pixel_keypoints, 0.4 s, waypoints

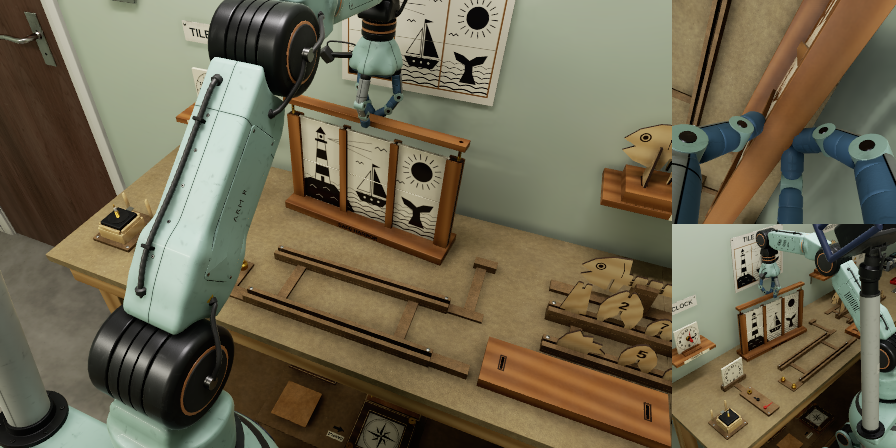R 69 -210 958, -3 79 61, 50 -52 69, 19, tips 0 -24 147, 7 12 142, -7 12 142. Base. Camera 754, -1 -75 -66

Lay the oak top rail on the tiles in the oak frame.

R538249506531344510536337499t500516493i498491497m502491497 B500500500
